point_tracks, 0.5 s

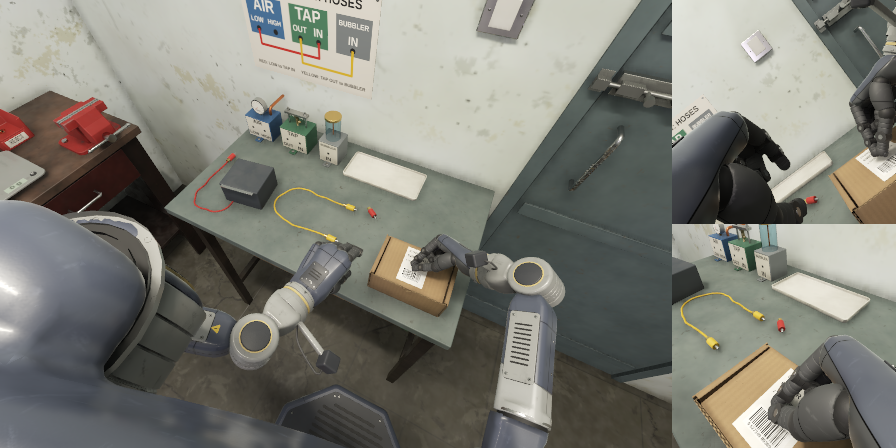R 182 92 682, -63 45 63, -1 -82 58, 0, tips 16 42 125, 17 52 126, 7 45 65, -10 42 58, -22 41 53. L 31 78 594, 41 -1 91, -46 86 21, 18, tips 15 -24 125, 16 -70 126, 6 -44 74, -10 -40 66, -21 -39 59. Base. Head 26 55. Camera 706, 0 -57 -82
0: (463.9, 241.8, 0.606)
1: (416.7, 267.9, 0.676)
2: (415.2, 260.0, 0.688)
3: (0.016, 0.042, 0.125)
4: (0.017, 0.052, 0.126)
5: (0.007, 0.045, 0.065)
6: (-0.010, 0.042, 0.058)
7: (-0.022, 0.041, 0.053)
10: (323.3, 272.3, 0.485)
11: (346.3, 270.8, 0.598)
12: (355.4, 254.7, 0.590)
13: (0.015, -0.024, 0.125)
14: (0.016, -0.070, 0.126)
15: (0.006, -0.044, 0.074)
16: (-0.010, -0.040, 0.066)
17: (-0.021, -0.039, 0.059)
base: (0.000, 0.000, 0.000)
head: (0.452, 0.958)

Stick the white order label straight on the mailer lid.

0: (462.4, 244.6, 0.615)
1: (416.0, 270.0, 0.685)
2: (414.6, 262.1, 0.696)
3: (0.016, 0.050, 0.122)
4: (0.019, 0.043, 0.122)
10: (323.2, 272.4, 0.485)
11: (346.2, 271.0, 0.598)
12: (355.3, 254.8, 0.590)
14: (0.015, -0.070, 0.126)
15: (0.006, -0.044, 0.073)
